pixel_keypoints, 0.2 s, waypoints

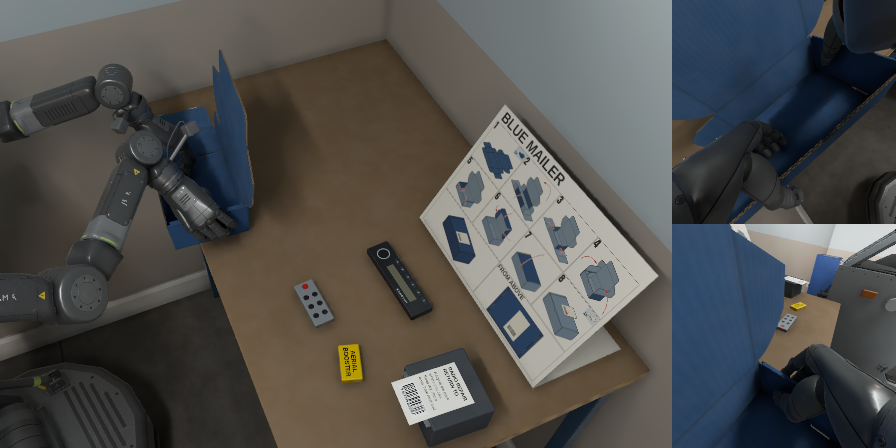R -220 -5 1331, 41 37 84, 55 63 -55, 3, tips 16 37 122, 21 57 125, 1 53 124, -12 50 121, -28 52 110. L -374 -112 1439, -19 75 63, -97 -5 -24, 64, tips 15 -6 124, 21 -88 125, 4 -83 124, -13 -81 121, -28 -83 109. Base. Camera 1941, 0 -62 -78

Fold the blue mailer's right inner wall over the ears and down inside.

R357466510389498508392505510t503527487i499479490m504489494r500498499l500500500 L331361510310428508345432508t500498500i500500500m499500501r500501501l500499500 B500500500
